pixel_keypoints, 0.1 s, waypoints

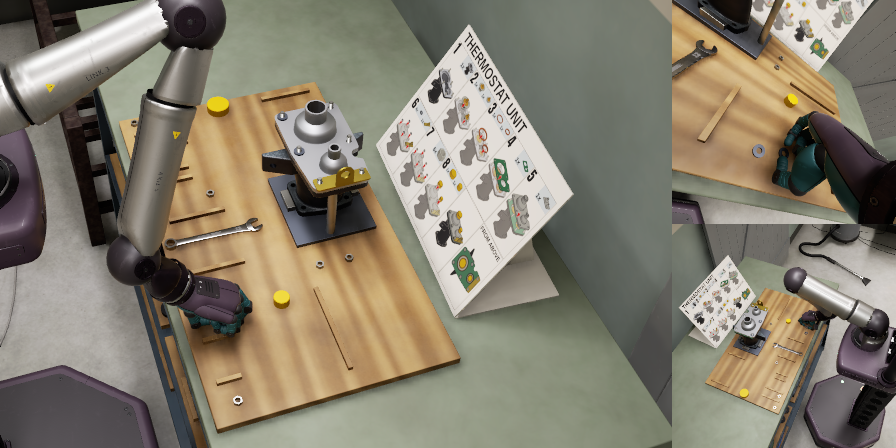R -189 163 1568, -5 66 75, 98 -11 15, 8, tips 17 31 106, 18 65 107, 7 44 74, -10 41 66, -22 39 60. Base. Camera 2104, 5 -66 -75

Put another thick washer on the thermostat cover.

R378581501371651500391647501t500497500i500496500m500500500r500500500l500500500 B500500500
